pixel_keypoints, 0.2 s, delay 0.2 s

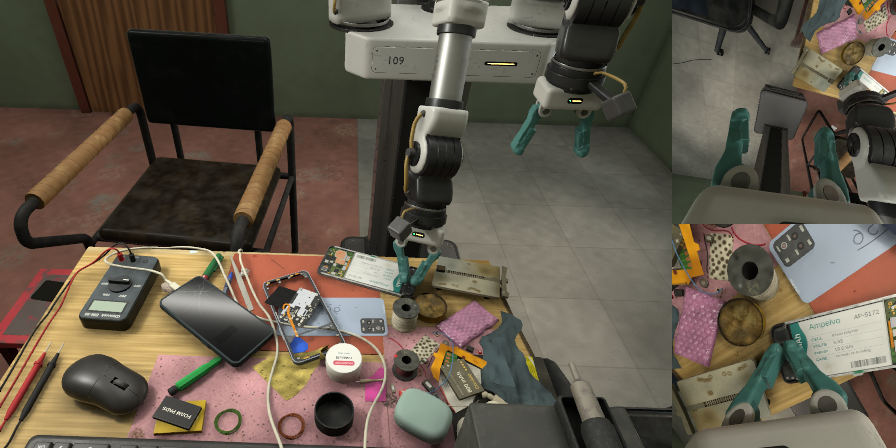R 120 83 753, -13 95 30, -95 -21 24, 0. L 297 -108 659, -2 78 62, -100 -3 1, 72. Camera 1310, 2 -78 -62

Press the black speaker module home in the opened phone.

R587476509579585509567581509 L741255500
